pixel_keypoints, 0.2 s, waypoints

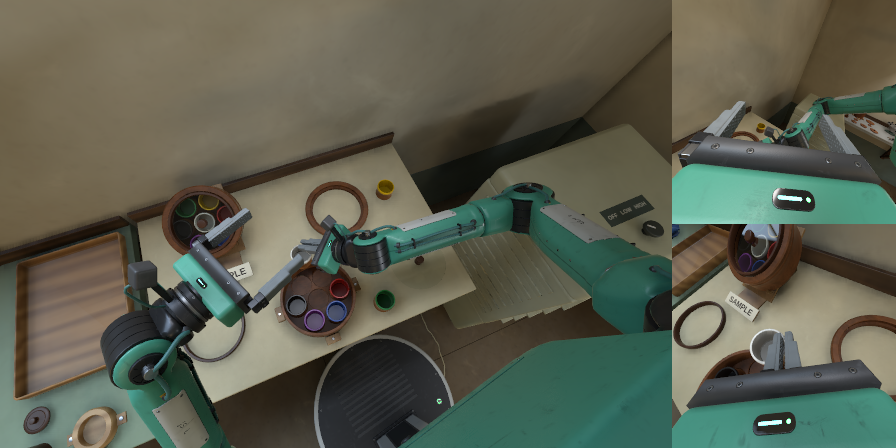R -81 56 784, -75 -3 66, 37 -84 39, 4. L -102 23 456, 68 -63 38, 73 56 -38, 110. Camera 871, 3 -41 -91

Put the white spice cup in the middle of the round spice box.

R513564468475561473478551469 L364607500
